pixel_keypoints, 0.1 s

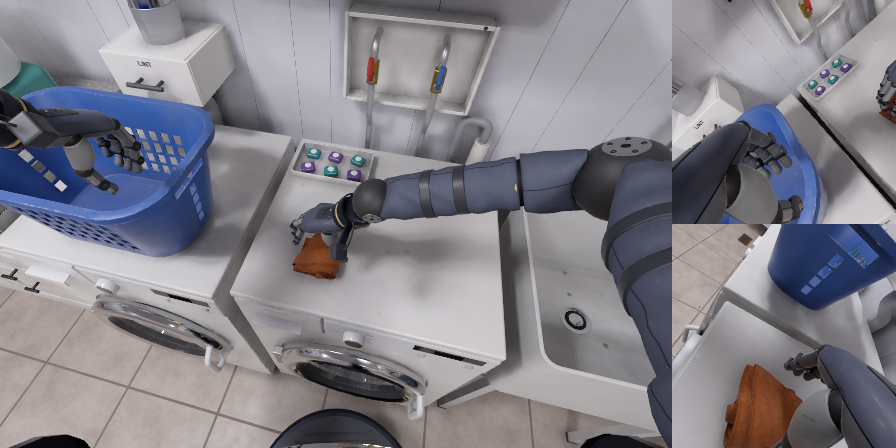R -36 54 710, 1 60 80, -90 -34 26, 96, tips 15 -12 123, 21 104 125, 4 106 125, -13 107 121, -28 104 102. L -331 -75 500, 0 59 81, -34 76 -55, 32, tips 15 -23 124, 21 -70 125, 4 -70 125, -12 -71 122, -27 -73 109. Base. Head 0 54. Camera 767, 0 -59 -81

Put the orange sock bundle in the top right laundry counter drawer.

R481498536506559531462532531t500500500i500502500m500500500r500500500l501500499 L235324500274446497299408502t500500500m500500500l500500500 B500500500
